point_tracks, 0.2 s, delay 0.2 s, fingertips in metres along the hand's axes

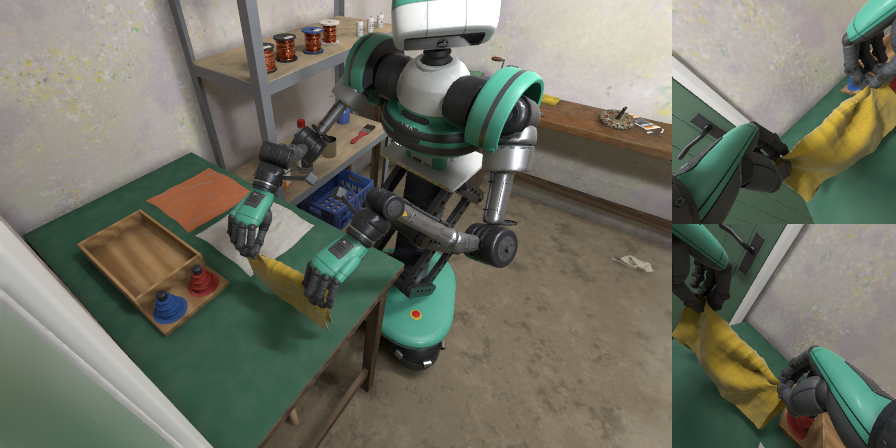R -182 60 765, -10 88 47, -39 40 -83, 0, tips 17 49 120, 20 61 126, 5 59 125, -12 54 122, -28 56 109. L -33 139 677, -20 83 51, 73 -22 65, 0, tips 16 -48 120, 21 -61 125, 4 -58 124, -12 -56 122, -28 -58 109. Base. Camera 1488, -1 -73 -68
0: (254.5, 201.7, 0.708)
1: (257.6, 247.5, 0.773)
2: (252.4, 251.6, 0.756)
3 thumb: (0.017, 0.049, 0.120)
4 index: (0.020, 0.061, 0.126)
5 middle: (0.005, 0.059, 0.125)
6 ring: (-0.012, 0.054, 0.122)
7 little: (-0.028, 0.056, 0.109)
10: (330.1, 244.5, 0.615)
11: (322.4, 290.5, 0.683)
12: (314.8, 294.0, 0.670)
13 thumb: (0.016, -0.048, 0.120)
14 index: (0.021, -0.061, 0.125)
15 middle: (0.004, -0.058, 0.124)
16 ring: (-0.012, -0.056, 0.122)
17 little: (-0.028, -0.058, 0.109)
base: (0.000, 0.000, 0.000)

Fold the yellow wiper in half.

0: (229.4, 219.4, 0.677)
1: (231.1, 268.9, 0.731)
2: (225.0, 272.8, 0.713)
3 thumb: (0.020, 0.071, 0.107)
4 index: (0.020, 0.040, 0.117)
5 middle: (0.004, 0.050, 0.121)
10: (307.5, 269.0, 0.580)
11: (296.4, 318.1, 0.639)
12: (287.9, 321.7, 0.625)
13 thumb: (0.017, -0.053, 0.118)
14 index: (0.021, -0.052, 0.122)
15 middle: (0.004, -0.057, 0.123)
16 ring: (-0.012, -0.057, 0.122)
